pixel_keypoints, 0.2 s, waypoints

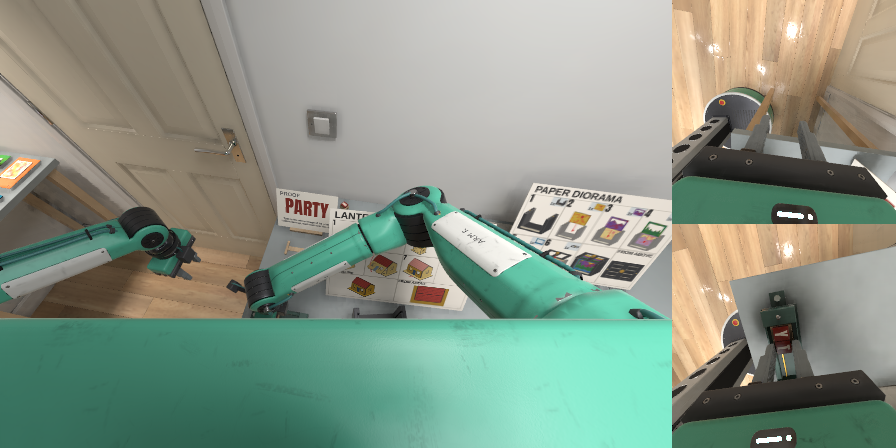R -177 260 738, -8 55 83, 16 -81 56, 25. L -400 120 713, 0 53 85, 18 -83 53, 42. Base. Head 0 58. Camera 813, 0 -53 -85

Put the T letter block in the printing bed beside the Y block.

R432615500434649496440619504 L332534500 B500500500
